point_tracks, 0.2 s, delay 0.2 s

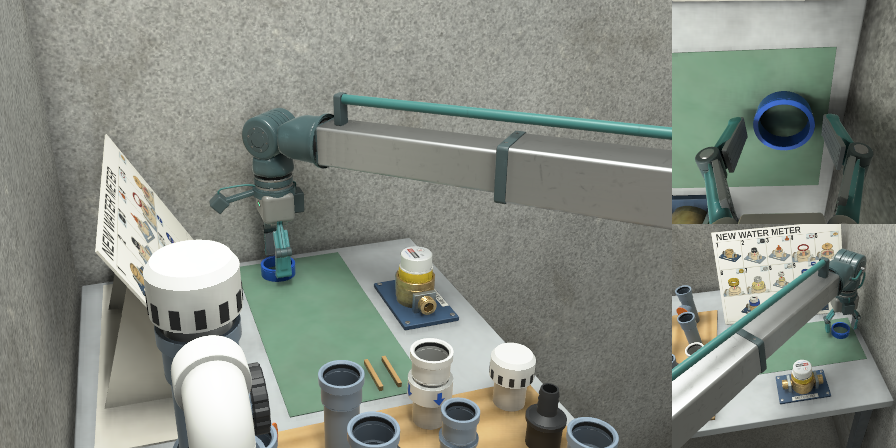R -100 63 1232, 1 91 42, -29 -40 87, 74. Camera 594, -1 -91 -42
0: (273.4, 195.2, 1.182)
1: (283.2, 272.2, 1.191)
2: (271.0, 248.0, 1.274)

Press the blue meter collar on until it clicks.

0: (273.5, 199.9, 1.186)
1: (283.2, 276.6, 1.195)
2: (271.0, 252.2, 1.277)
